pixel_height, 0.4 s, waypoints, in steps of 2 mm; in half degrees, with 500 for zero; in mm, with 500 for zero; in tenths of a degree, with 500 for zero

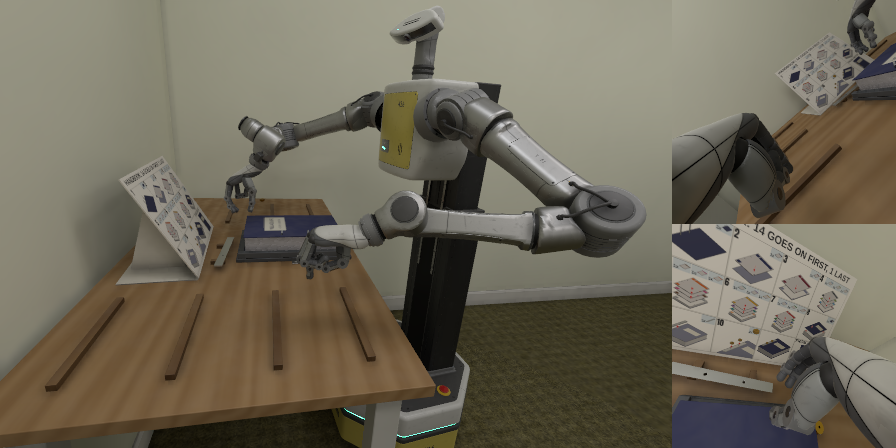R -289 305 1042, 9 99 -11, -98 11 19, 36, tips 14 24 134, 25 77 135, 7 76 135, -11 44 71. L -34 318 626, -37 93 2, 93 38 -6, 0, tips 22 -47 87, 19 -52 134, 6 -47 80, -11 -43 72. Base. Camera 1180, 2 31 95, 100 -6 0

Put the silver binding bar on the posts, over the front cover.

R226221426508472509501t500500500r500500499 Lt500500500i500500500m500501501r500500500 B500500500
